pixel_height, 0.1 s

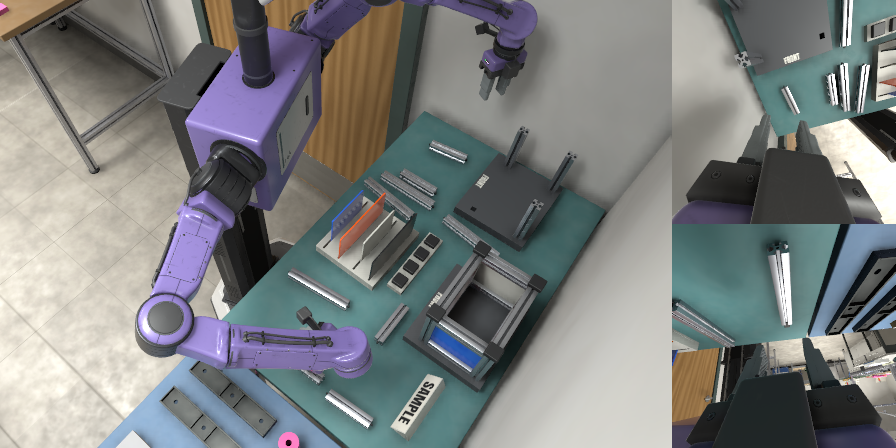R -71 1121 397, -51 78 35, -54 2 -84, 52. L 408 942 1001, 0 100 -1, -92 0 -39, 38. Base. Camera 1239, 1 84 54, 100 -1 0

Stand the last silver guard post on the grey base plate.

R295352085500501503500 L492090297 B500500500
